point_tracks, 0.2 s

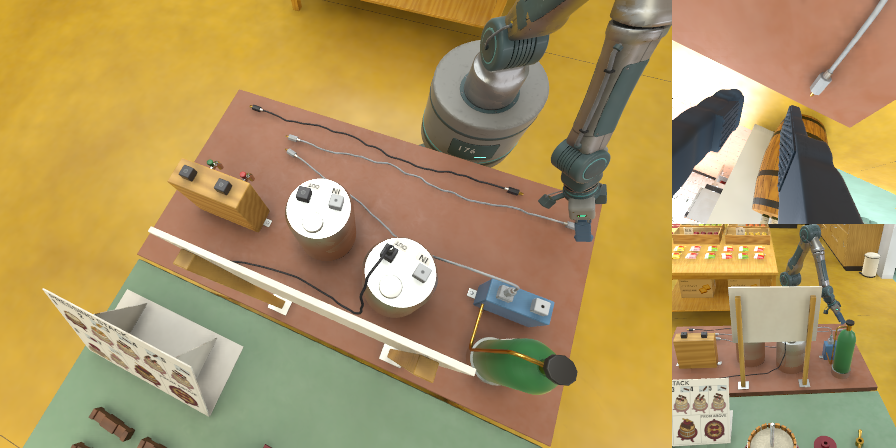R 628 -7 860, 53 50 68, 29 -86 41, 38. Base. Camera 980, -9 -33 -94
0: (580.7, 193.7, 0.779)
1: (582.6, 230.2, 0.848)
2: (582.3, 210.6, 0.872)
base: (0.000, 0.000, 0.000)

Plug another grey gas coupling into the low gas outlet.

0: (573.4, 192.8, 0.802)
1: (579.7, 225.7, 0.872)
2: (582.6, 205.8, 0.888)
